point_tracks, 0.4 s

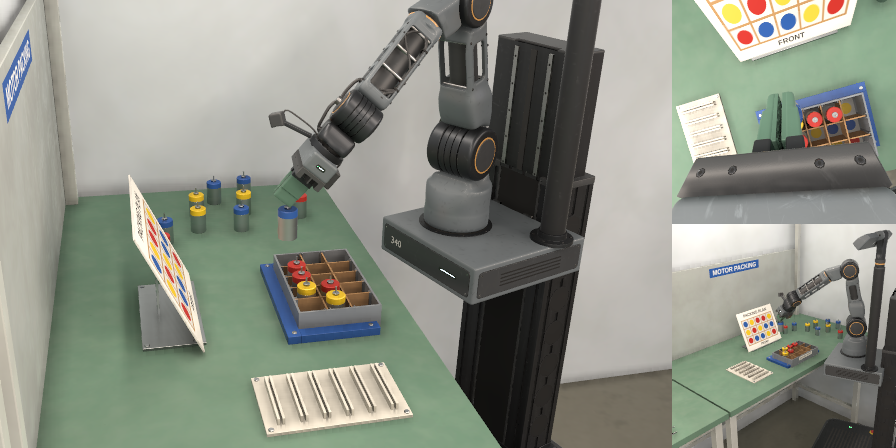R -90 -52 1442, -66 71 23, -12 -40 91, 2. Base. Camera 770, 3 -92 -40
0: (329.3, 144.3, 1.415)
1: (285.2, 196.1, 1.432)
2: (284.3, 191.5, 1.452)
base: (0.000, 0.000, 0.000)

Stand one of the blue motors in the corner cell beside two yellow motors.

0: (354.7, 190.1, 1.395)
1: (308.7, 239.0, 1.424)
2: (309.6, 234.3, 1.443)
